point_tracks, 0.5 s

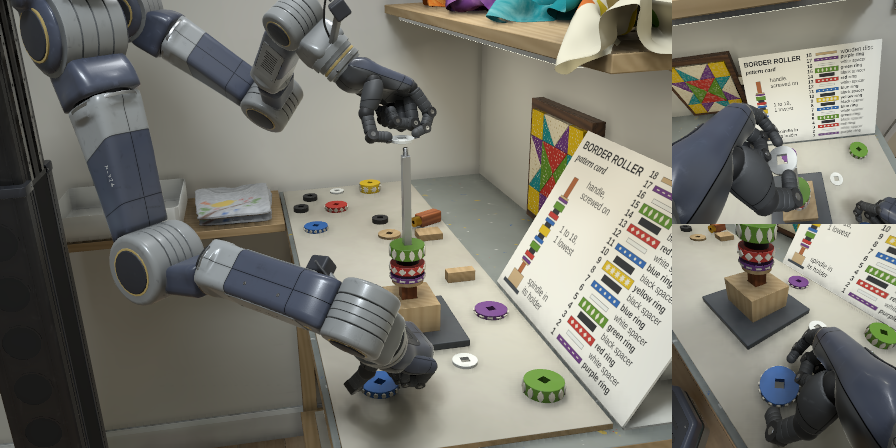R 57 204 911, -24 70 67, 79 -25 55, 39, tips 15 10 115, 15 84 115, 6 44 74, -10 41 66, -21 39 59. L 97 -115 970, 23 97 -11, -92 18 -34, 19, tips 17 -23 107, 17 -69 108, 7 -44 67, -10 -42 60, -22 -40 54. Base. Camera 544, -5 -93 -35
0: (405.8, 321.2, 0.831)
1: (360.9, 384.1, 0.895)
2: (394.4, 367.5, 0.927)
3: (0.015, 0.010, 0.115)
4: (0.015, 0.084, 0.115)
5: (0.006, 0.044, 0.074)
6: (-0.010, 0.041, 0.066)
7: (-0.021, 0.039, 0.059)
10: (382.8, 62.7, 0.983)
11: (390.8, 144.0, 0.963)
12: (415.2, 140.1, 0.976)
13: (0.017, -0.023, 0.107)
14: (0.017, -0.069, 0.108)
15: (0.007, -0.044, 0.067)
16: (-0.010, -0.042, 0.060)
17: (-0.022, -0.040, 0.054)
base: (0.000, 0.000, 0.000)

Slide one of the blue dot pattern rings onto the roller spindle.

0: (404.6, 331.8, 0.843)
1: (360.4, 393.5, 0.907)
2: (393.4, 376.7, 0.940)
6: (-0.010, 0.040, 0.065)
7: (-0.022, 0.039, 0.058)
10: (386.2, 74.6, 0.982)
11: (395.5, 155.9, 0.961)
12: (417.9, 152.1, 0.973)
13: (0.017, -0.024, 0.106)
14: (0.017, -0.065, 0.106)
15: (0.007, -0.044, 0.066)
